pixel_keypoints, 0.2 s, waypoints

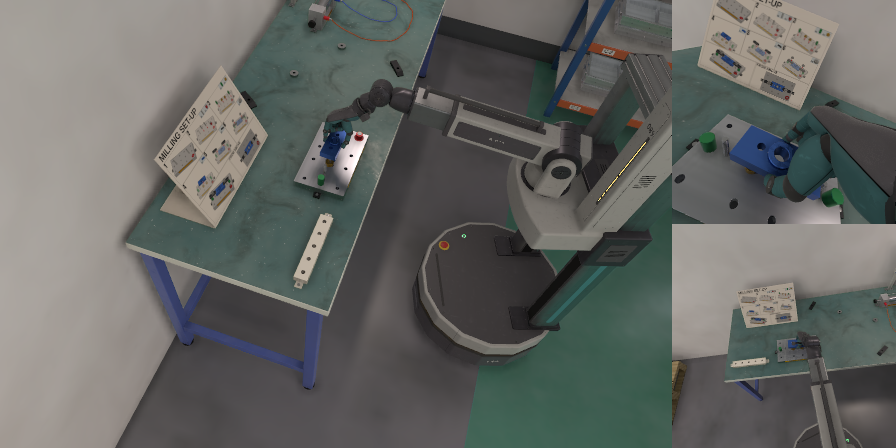R -7 -272 1765, -18 78 60, -93 -33 14, 26, tips 16 14 122, 15 76 123, 7 33 70, -8 29 64, -17 31 56. Base. Camera 1415, 7 -55 -83

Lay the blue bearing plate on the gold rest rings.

R502334509500385509491381507t501521496i502476496m500500500r500500499l500500501 B500500500
